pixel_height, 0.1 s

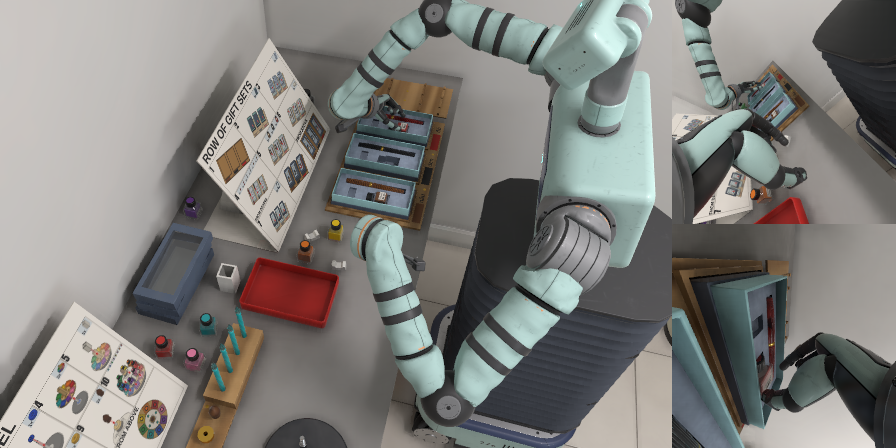R 162 1086 1171, 72 68 -14, 25 -6 97, 21, tips 14 16 104, 12 63 105, 5 38 53. L 96 994 684, 0 100 0, -19 0 -98, 23, tips 13 -14 104, 13 -64 105, 6 -37 62. Base. Camera 1142, 0 79 61, 100 0 0

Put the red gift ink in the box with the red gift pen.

R399120056500500500504t501497500i499500500m500500500 L385254147500500500499t500500500i500500500m500500500 B500500500
